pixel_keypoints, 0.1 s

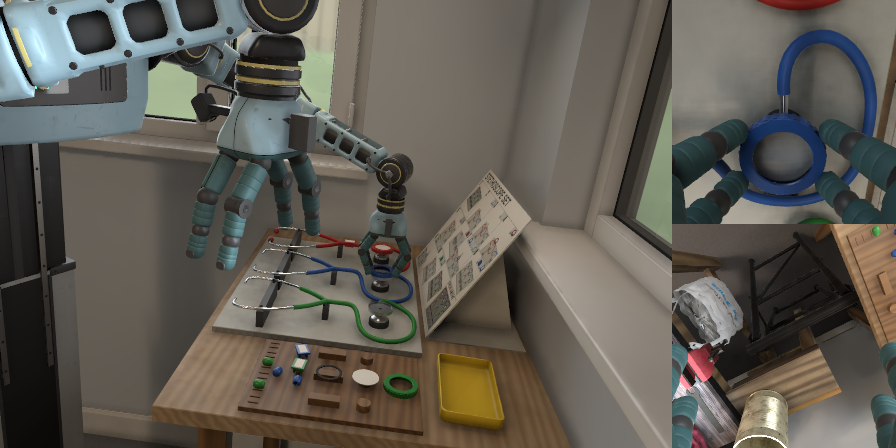R -76 9 552, -10 95 31, 54 -21 81, 112, tips 19 -66 131, 19 66 131, -19 66 131, -19 -66 131. L 104 96 1243, -9 94 31, 99 11 -6, 42, tips 19 28 131, 19 -29 131, -19 -31 131, -19 29 131. Base. Camera 522, 9 -95 -31

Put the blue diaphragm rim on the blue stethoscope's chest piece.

R430330500 L552489501556566501535563500t500499500i500503500m500501500r500498499 B500500500
